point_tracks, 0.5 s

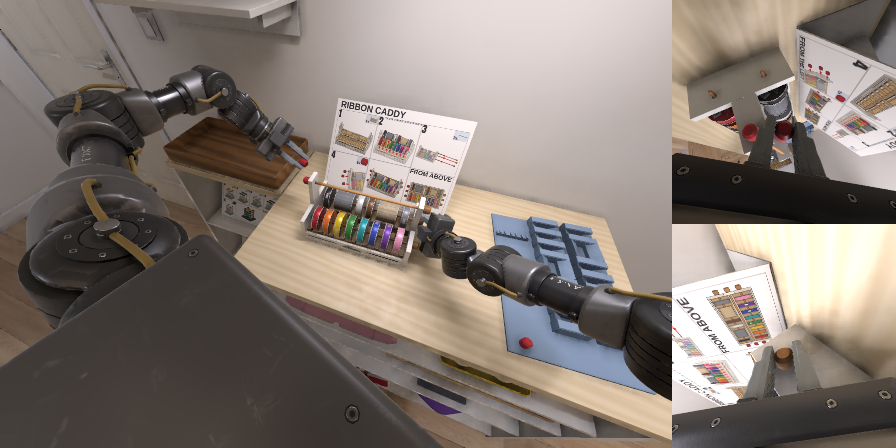R 257 -5 751, -7 -38 92, -17 92 36, 21. L -101 -183 739, 72 50 49, 55 -83 5, 21. Base. Head 40 50. Camera 626, 0 -64 -77
0: (439.5, 238.9, 0.641)
1: (423.3, 214.8, 0.744)
2: (419.2, 227.4, 0.759)
10: (265.9, 132.8, 0.681)
11: (304.5, 154.7, 0.740)
12: (296.7, 166.2, 0.738)
base: (0.000, 0.000, 0.000)
head: (0.697, 0.873)

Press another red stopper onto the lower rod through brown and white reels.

0: (439.4, 238.8, 0.641)
1: (422.7, 216.3, 0.746)
2: (419.5, 226.1, 0.758)
10: (270.8, 163.4, 0.766)
11: (303.8, 181.9, 0.829)
12: (299.9, 189.7, 0.818)
head: (0.695, 0.873)
